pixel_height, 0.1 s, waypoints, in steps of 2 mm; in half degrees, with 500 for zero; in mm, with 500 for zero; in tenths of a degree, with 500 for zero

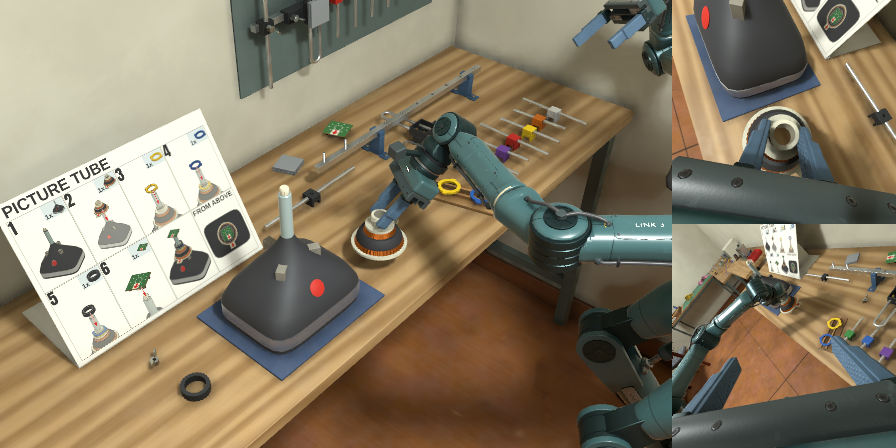R 492 649 1352, -75 50 -43, -25 39 89, 110. L 75 890 1122, -61 78 -14, -22 0 98, 33. Base. Camera 1759, -1 63 78, 100 1 0

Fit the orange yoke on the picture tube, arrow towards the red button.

R596039555 L382210443500510500467 B500500500
